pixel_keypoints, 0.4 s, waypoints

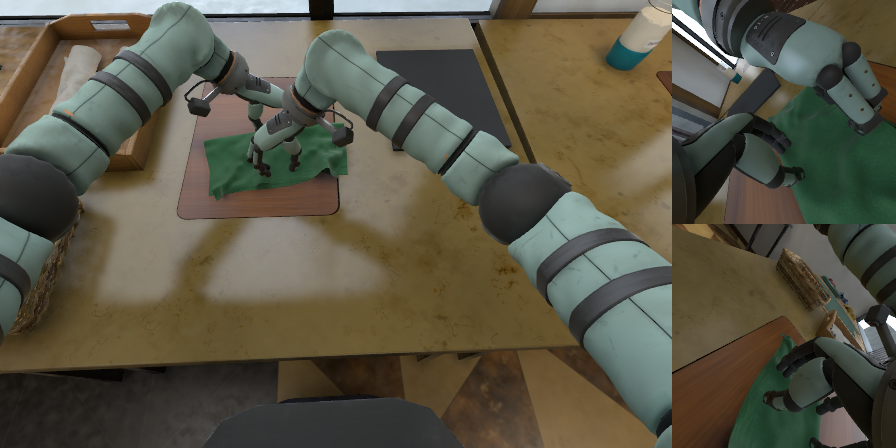R -98 -96 568, -1 48 88, -98 15 -9, 31, tips 13 18 105, 18 61 105, 4 61 105. L -111 -173 612, 0 49 87, -98 15 -9, 30, tips 13 -18 105, 17 -61 105, 3 -60 105. Base. Head -3 46. Camera 484, 1 -48 -88

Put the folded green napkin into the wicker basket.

R434349535456422527431427527t500501501i500500500m500499500 L429289528428371524452366523t500500500i500501500m500499500 B500500500
